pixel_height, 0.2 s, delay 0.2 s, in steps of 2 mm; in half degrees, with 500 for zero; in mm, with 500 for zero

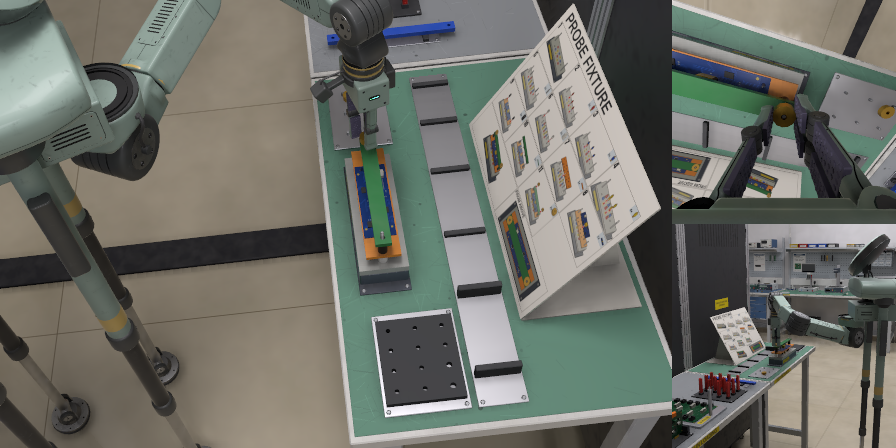R -8 990 911, 0 100 0, -36 0 93, 23. Camera 1918, -5 81 59, 100 6 0

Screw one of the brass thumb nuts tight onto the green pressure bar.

R366132463500591500510
